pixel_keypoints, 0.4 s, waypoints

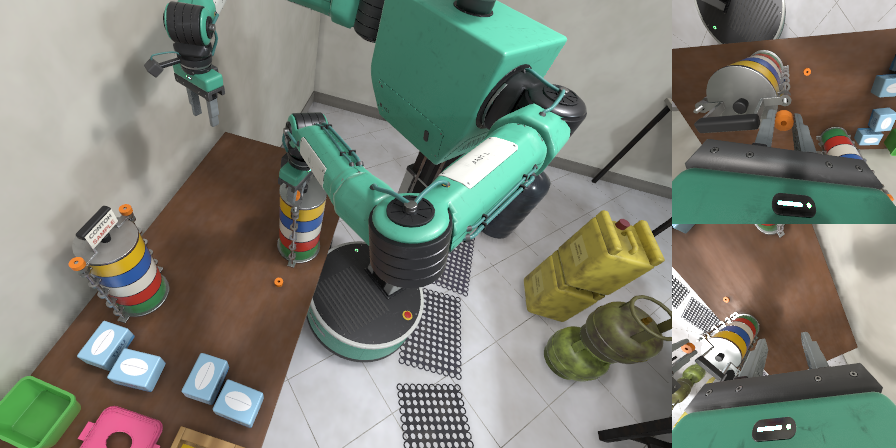R -320 -266 839, -14 62 77, -80 -52 28, 50. L -104 -76 873, -22 56 80, -49 65 -59, 25. Base. Camera 1747, 13 -61 -78

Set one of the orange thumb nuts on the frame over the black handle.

R361266500 L465421531455473530463461524 B500500500
